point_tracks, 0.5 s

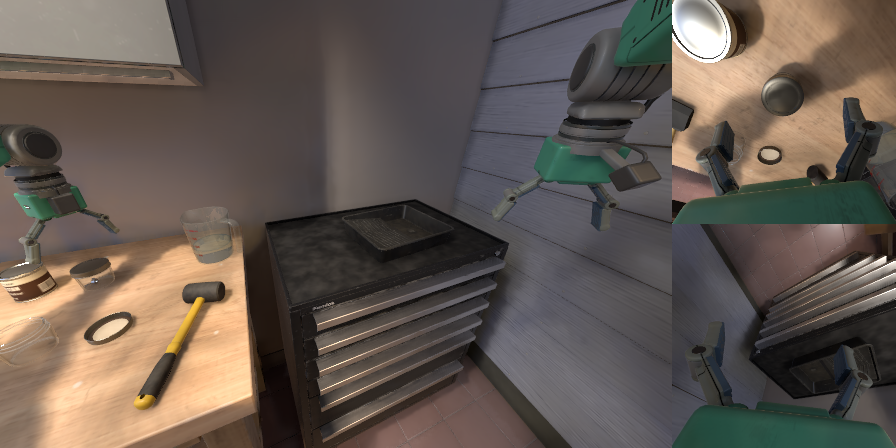R 348 -2 378, 9 82 56, -94 -11 32, 116. L -580 50 510, 0 90 44, 32 -42 85, 116. Base. Head 0 26. Camera 1259, 0 -90 -44
0: (579.7, 149.9, 0.310)
1: (595.8, 226.6, 0.356)
2: (495.1, 217.4, 0.399)
10: (49.2, 194.6, 0.457)
11: (113.5, 231.6, 0.568)
12: (35.2, 262.1, 0.452)
base: (0.000, 0.000, 0.000)
head: (0.001, 0.451)

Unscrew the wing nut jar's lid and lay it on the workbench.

0: (579.6, 149.9, 0.310)
1: (595.8, 226.6, 0.356)
2: (495.1, 217.4, 0.399)
10: (60.6, 217.6, 0.478)
11: (117.3, 250.4, 0.583)
12: (52.0, 280.1, 0.479)
